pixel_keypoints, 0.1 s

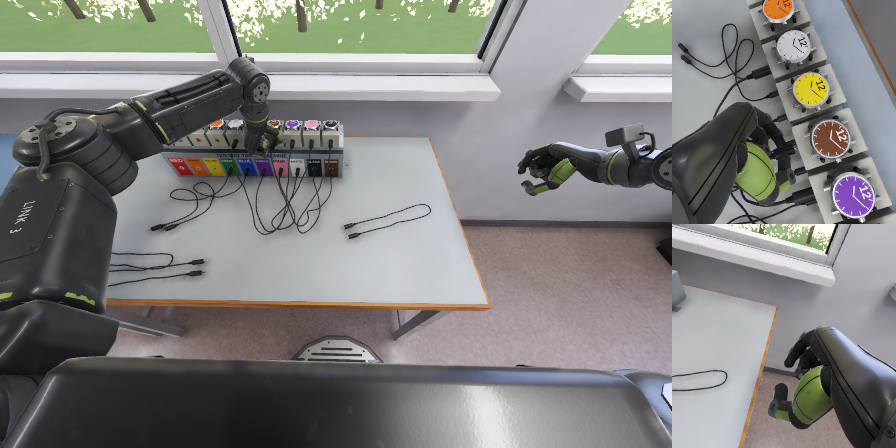R 416 -99 508, -40 38 83, 19 -85 48, 13, tips 17 27 106, 17 66 107, 6 44 74, -10 40 66, -22 39 60. L -179 -224 659, 45 19 87, 87 -33 -38, 0, tips 17 -35 106, 19 -56 107, 6 -45 63, -10 -43 55, -22 -42 51. Base. Head 1 56. Camera 557, 0 -56 -83

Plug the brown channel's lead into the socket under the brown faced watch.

R751380500682444497679424503t500500500i500500500m500500500r500500500l500500499 L407347503440381507438384502t504476484i506525480m500500499r500500500l501501500
